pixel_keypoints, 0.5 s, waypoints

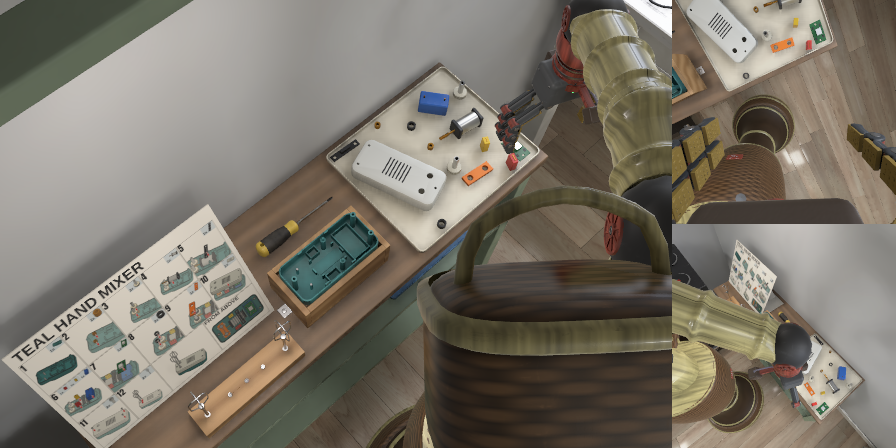R 348 -157 1237, 1 41 91, 94 -30 13, 132. Base. Camera 1439, -1 -41 -91

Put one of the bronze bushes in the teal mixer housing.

R684254535645336532693297532 B500500500
